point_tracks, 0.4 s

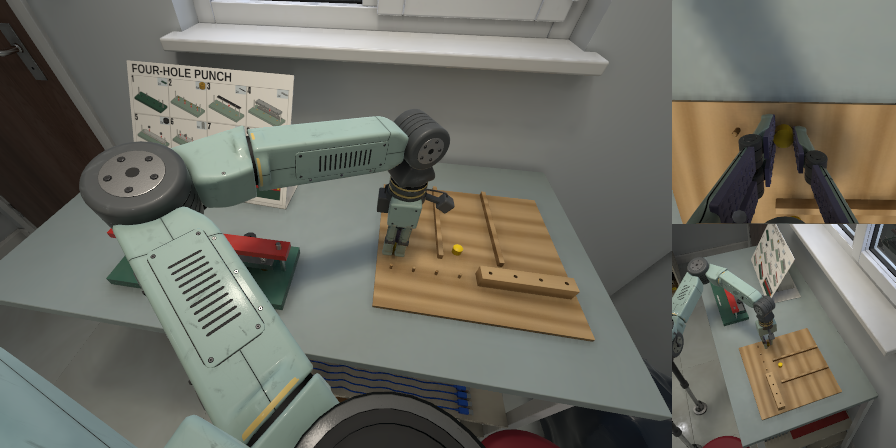R 123 41 617, 0 69 73, 16 -72 68, 18. Base. Camera 505, 0 -69 -73
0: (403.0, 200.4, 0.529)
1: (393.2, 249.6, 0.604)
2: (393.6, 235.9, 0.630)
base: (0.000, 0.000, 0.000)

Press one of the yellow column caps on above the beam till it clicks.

0: (403.5, 198.6, 0.526)
1: (393.5, 246.7, 0.603)
2: (393.9, 235.9, 0.623)
